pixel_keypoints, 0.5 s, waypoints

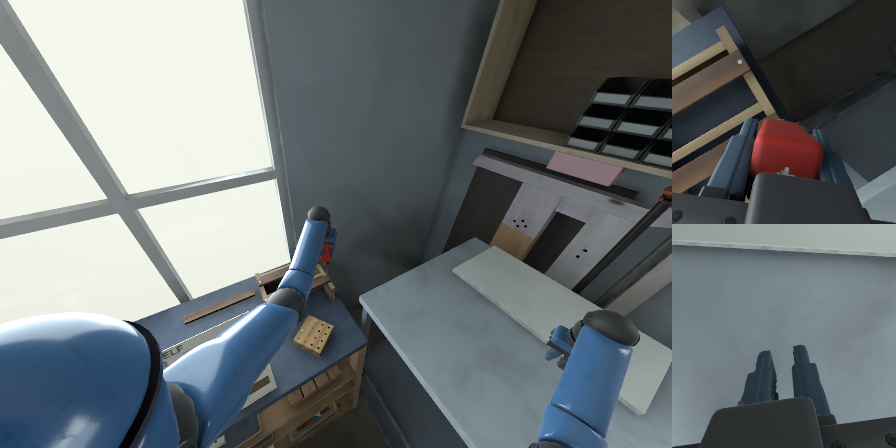R 633 387 642, 15 71 68, 69 42 -59, 18. L -40 97 946, 8 55 83, 98 11 -17, 46. Base. Head 20 37. Camera 1777, 0 -80 -59

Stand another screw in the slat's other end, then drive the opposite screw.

R741676508709689506724705506 L486516516495538516483535514 B500500500
